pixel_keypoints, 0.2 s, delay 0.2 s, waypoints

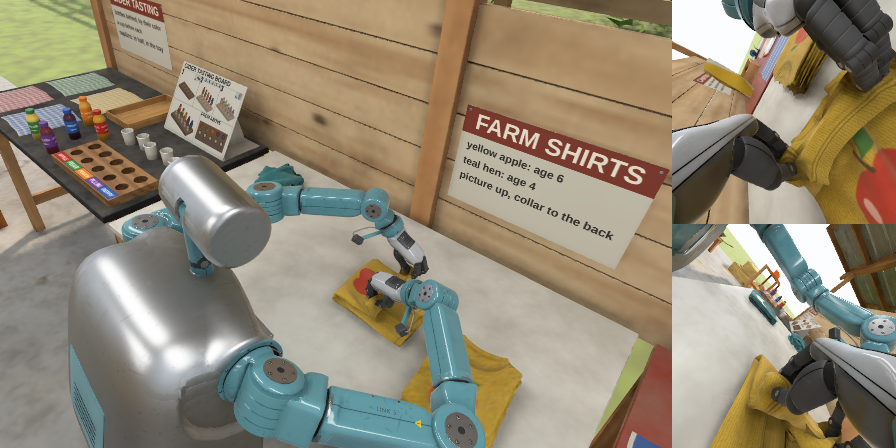R 101 190 1137, -16 52 84, -62 -72 33, 1, tips 16 41 122, 21 57 125, 4 57 125. L 200 129 1225, 16 64 75, -76 -40 51, 0, tips 17 -42 122, 22 -56 125, 5 -54 124. Base. Camera 906, 4 -80 -60

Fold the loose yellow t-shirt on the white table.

R556595504545628504542621502t501513495i499489496m500496498 L576540506574579503580584503t500488495i499509496m500503499 B500500500
